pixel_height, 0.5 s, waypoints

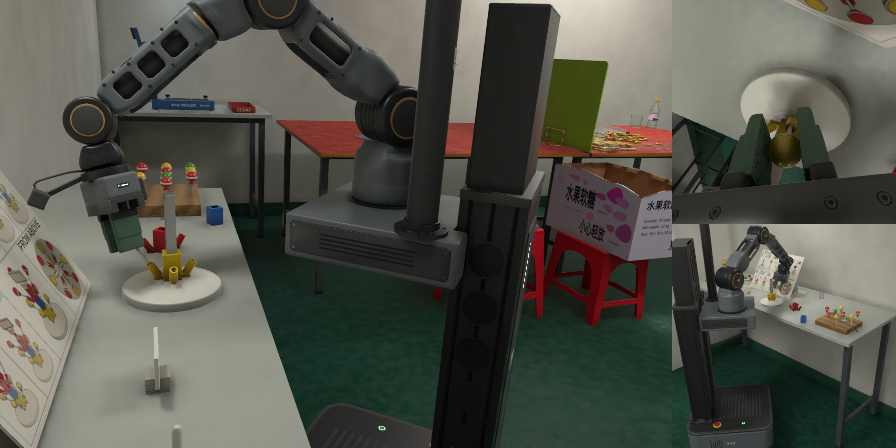R -312 302 819, 26 95 -15, -67 30 68, 25. Base. Camera 394, 1 30 95, 100 -5 0

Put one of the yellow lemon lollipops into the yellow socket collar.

R125242091500500500516
